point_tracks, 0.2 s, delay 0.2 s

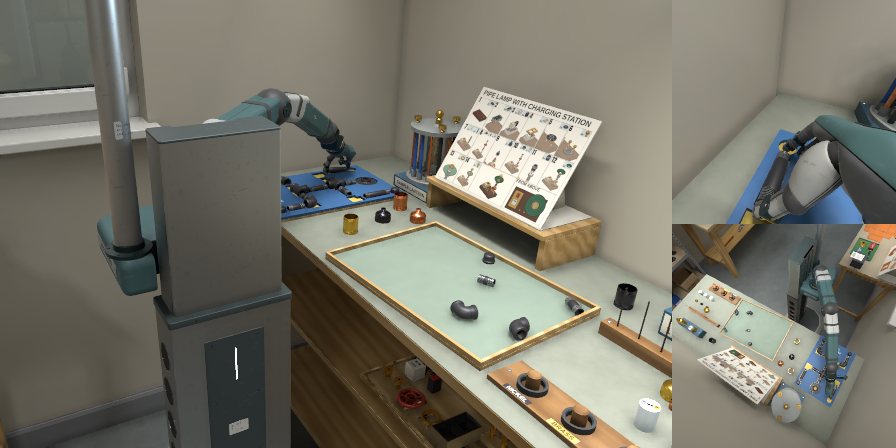R 4 -198 2150, -29 57 77, 88 -16 45, 51, tips 15 3 125, 16 93 127, 7 44 65. Base. Camera 743, 3 -91 -41
0: (346.9, 142.4, 2.058)
1: (327.2, 167.0, 2.134)
2: (345.1, 164.5, 2.166)
3: (0.015, 0.003, 0.125)
4: (0.016, 0.093, 0.127)
5: (0.007, 0.044, 0.065)
base: (0.000, 0.000, 0.000)

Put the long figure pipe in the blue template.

0: (346.9, 141.8, 2.057)
1: (326.3, 166.5, 2.132)
2: (346.1, 163.8, 2.167)
3: (0.015, -0.002, 0.124)
4: (0.015, 0.097, 0.125)
5: (0.007, 0.043, 0.074)
base: (0.000, 0.000, 0.001)
